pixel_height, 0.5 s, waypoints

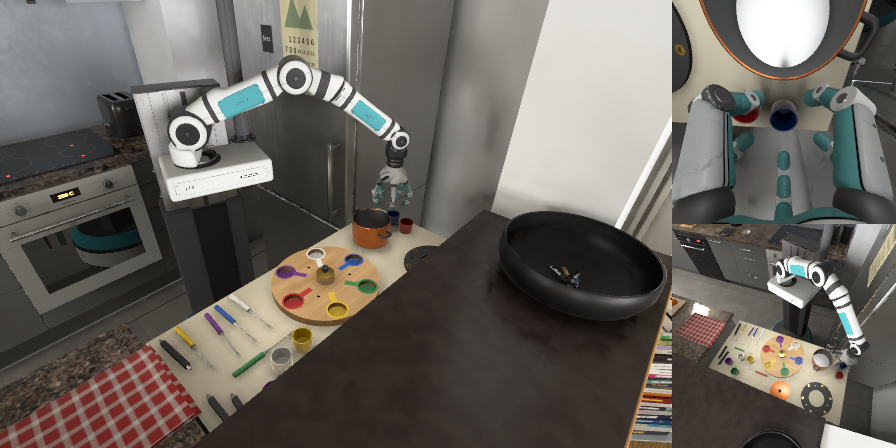R 212 695 1215, -1 100 1, 6 -1 100, 82, tips 0 -49 146, 47 -15 147, 28 39 147, -29 39 147, -47 -15 146. Base. Camera 809, 0 55 83, 100 0 0

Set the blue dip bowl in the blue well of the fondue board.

R393205076499496499500t500501500i500500500m500500500r500500500l500500500
